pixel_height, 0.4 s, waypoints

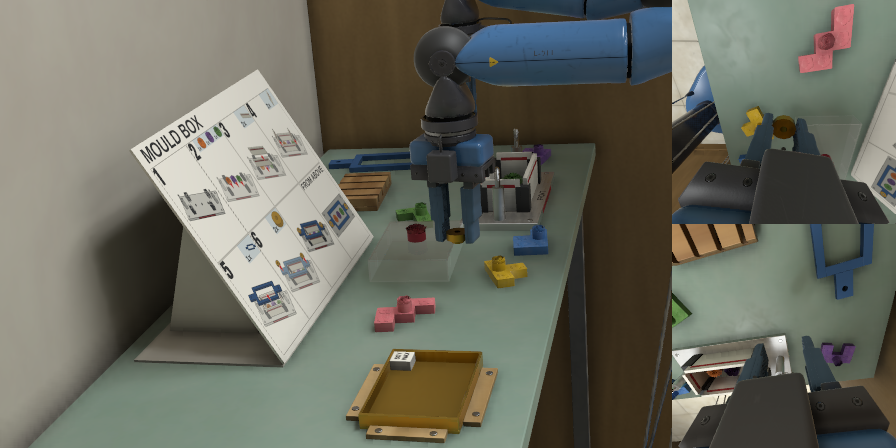R 172 450 1827, 0 100 -1, 25 0 97, 46. L 106 483 1348, 0 100 0, -90 0 44, 29. Base. Camera 565, -3 32 95, 99 10 0

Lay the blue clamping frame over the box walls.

R420115099501495500545 L456229082500500500497 B500500500
